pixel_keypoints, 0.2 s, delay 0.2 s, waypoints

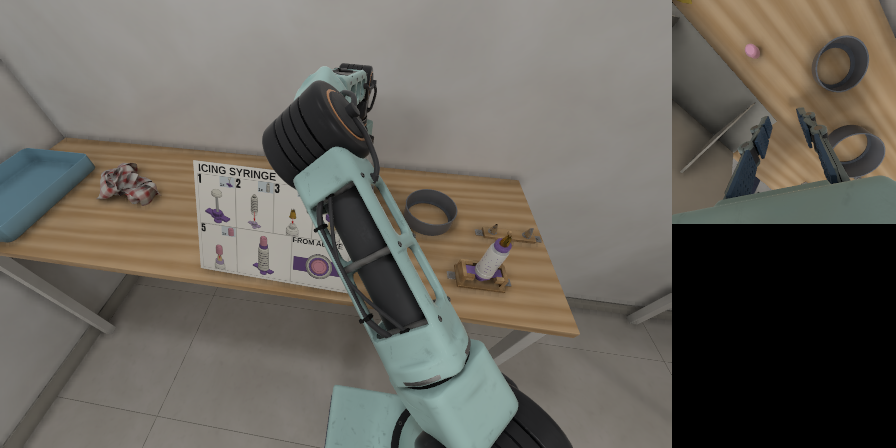R 40 -111 807, 0 66 75, 55 -63 55, 46. Base. Camera 699, 0 -65 -76

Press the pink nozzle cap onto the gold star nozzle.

R476392562478454553479432559 B500500500
